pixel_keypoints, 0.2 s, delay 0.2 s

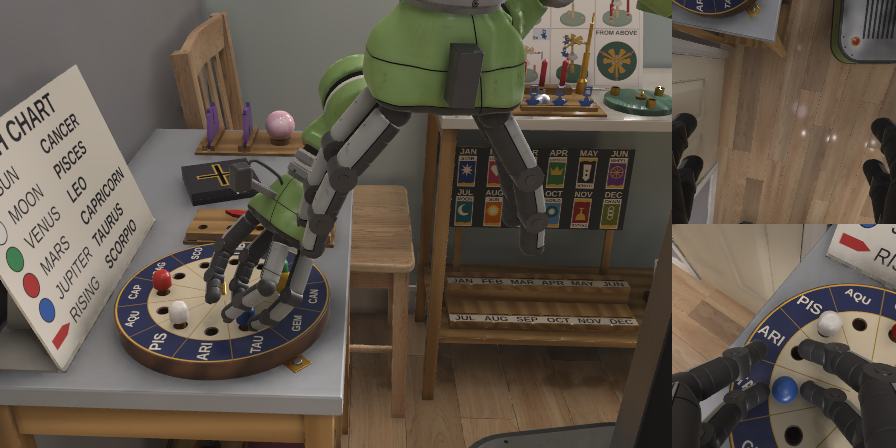R -106 86 723, -52 85 6, -55 -39 73, 22, tips 18 -19 146, 18 19 146, -18 20 146, -18 -20 147. L 57 0 463, -6 85 52, 99 -1 13, 126, tips 18 74 147, 18 -74 147, -18 -74 147, -18 74 147. Camera 474, 0 -88 -47

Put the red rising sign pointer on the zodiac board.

R459470497411632492390597502t500496500i500505500m500502500r500497500 L607240500
